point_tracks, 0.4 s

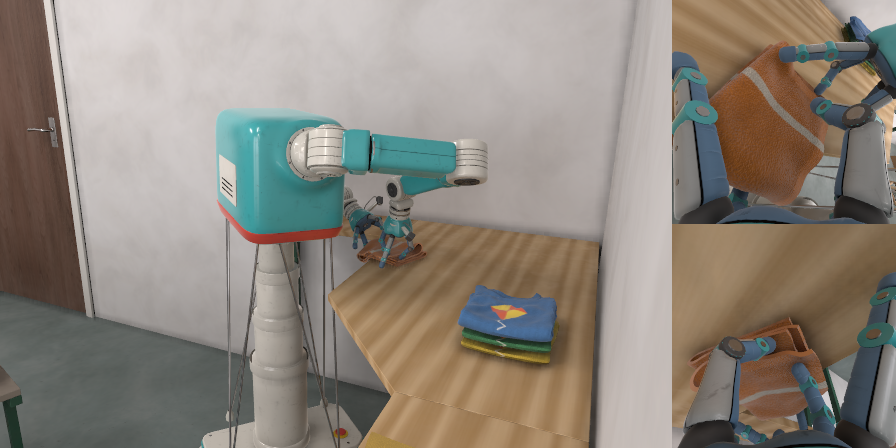R 172 88 1616, -4 88 47, -88 -26 40, 28, tips 0 -20 123, 96 0 108, 0 21 123, -96 0 109. L 137 53 1713, 59 66 -47, 29 -71 -64, 72, tips 0 42 123, 93 0 111, 0 -43 123, -96 0 108. Base. Camera 564, 0 -96 -28
0: (397.8, 216.7, 1.559)
1: (401.3, 255.2, 1.606)
2: (386.4, 250.6, 1.626)
3: (0.000, -0.020, 0.123)
4: (0.096, 0.000, 0.108)
5: (0.000, 0.021, 0.123)
6: (-0.096, 0.000, 0.109)
10: (355.8, 214.8, 1.769)
11: (384.3, 229.8, 1.684)
12: (374.2, 250.2, 1.742)
13: (0.000, 0.042, 0.123)
14: (0.093, 0.000, 0.111)
15: (0.000, -0.043, 0.123)
16: (-0.096, 0.000, 0.108)
base: (0.000, 0.000, 0.000)

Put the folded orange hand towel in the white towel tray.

0: (395.4, 216.9, 1.563)
1: (401.7, 255.5, 1.606)
2: (386.7, 251.9, 1.627)
3: (0.000, -0.021, 0.123)
4: (0.096, 0.000, 0.109)
5: (0.000, 0.020, 0.123)
10: (355.8, 214.8, 1.769)
11: (384.3, 229.7, 1.684)
12: (374.1, 250.2, 1.742)
14: (0.096, 0.000, 0.108)
15: (0.000, -0.042, 0.123)
